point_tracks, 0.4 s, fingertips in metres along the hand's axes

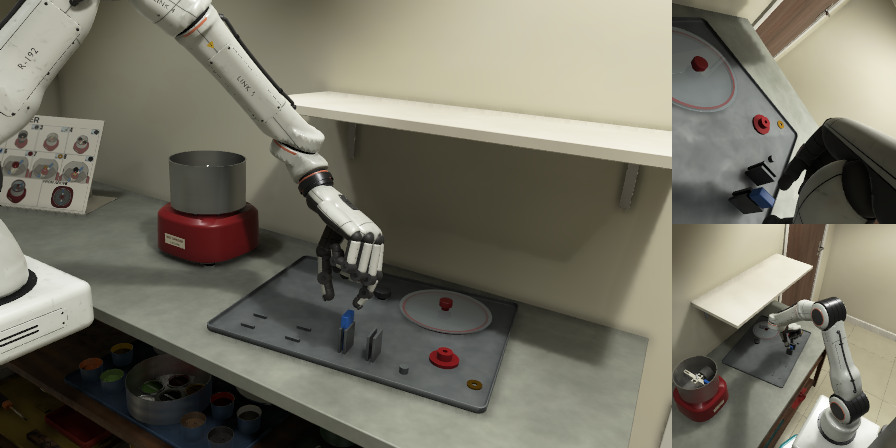R 15 127 999, -17 98 6, 91 18 -37, 20, tips 21 37 176, 21 96 178, 9 62 106, -14 57 94, -30 56 84. Base. Camera 1355, 5 -95 -32
0: (354.4, 228.0, 0.992)
1: (333.2, 290.7, 1.007)
2: (353.4, 295.6, 0.992)
3 thumb: (0.021, 0.037, 0.176)
4 index: (0.021, 0.096, 0.178)
5 middle: (0.009, 0.062, 0.106)
6 ring: (-0.014, 0.057, 0.094)
7 little: (-0.030, 0.056, 0.084)
base: (0.000, 0.000, 0.000)

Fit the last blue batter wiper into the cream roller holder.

0: (356.1, 235.7, 0.996)
1: (335.2, 298.2, 1.009)
2: (355.6, 303.0, 0.995)
3 thumb: (0.021, 0.038, 0.176)
4 index: (0.021, 0.095, 0.178)
